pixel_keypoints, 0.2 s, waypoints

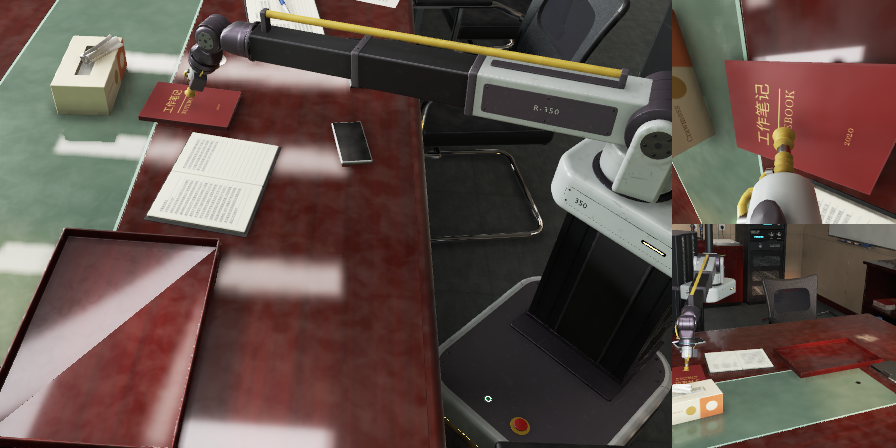R -344 -306 1658, -42 53 73, 90 18 39, 0. Camera 1000, 6 -71 -70

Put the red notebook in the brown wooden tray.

R362249504351309504359310503
